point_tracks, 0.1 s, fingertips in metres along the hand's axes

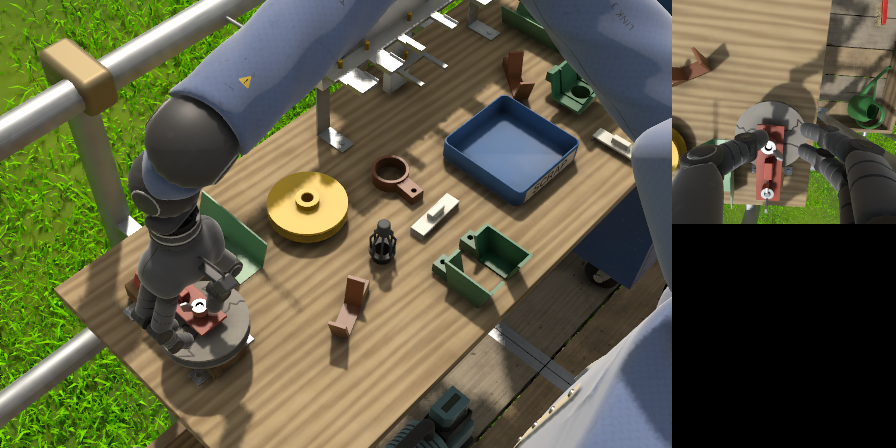R -182 118 1102, -1 62 78, -70 56 -45, 39, tips 0 -32 177, 15 30 177, -15 30 177. Camera 1066, 0 -62 -79
0: (182.2, 259.9, 1.008)
1: (211.6, 300.7, 1.116)
2: (176.4, 328.4, 1.089)
3 thumb: (0.000, -0.032, 0.177)
4 index: (0.015, 0.030, 0.177)
5 middle: (-0.015, 0.030, 0.177)

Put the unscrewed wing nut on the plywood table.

0: (174.2, 242.2, 1.026)
1: (204.8, 284.1, 1.133)
2: (169.5, 311.3, 1.106)
3 thumb: (0.000, -0.032, 0.176)
4 index: (0.015, 0.030, 0.178)
5 middle: (-0.015, 0.030, 0.178)
